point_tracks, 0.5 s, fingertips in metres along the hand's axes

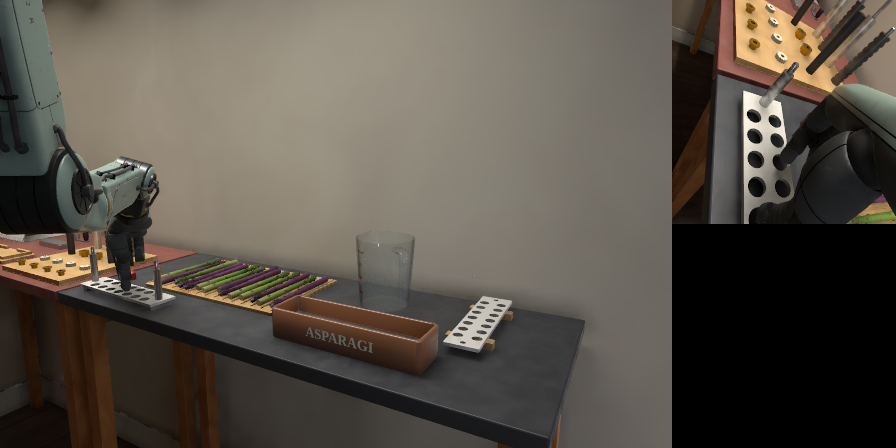R -462 118 1062, -1 98 20, -48 -18 86, 29, tips 19 23 148, 20 89 150, 8 53 90, -13 48 80. Base. Camera 354, 0 -98 -18
0: (118.5, 223.2, 1.038)
1: (124.2, 280.3, 1.041)
2: (121.9, 274.1, 1.083)
3 thumb: (0.019, 0.023, 0.148)
4 index: (0.020, 0.089, 0.150)
5 middle: (0.008, 0.053, 0.090)
6 ring: (-0.013, 0.048, 0.080)
base: (0.000, 0.000, 0.000)

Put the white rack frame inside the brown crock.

0: (119.7, 231.7, 1.042)
1: (125.4, 288.6, 1.045)
2: (123.1, 282.0, 1.087)
3 thumb: (0.020, 0.023, 0.149)
6 ring: (-0.013, 0.048, 0.079)
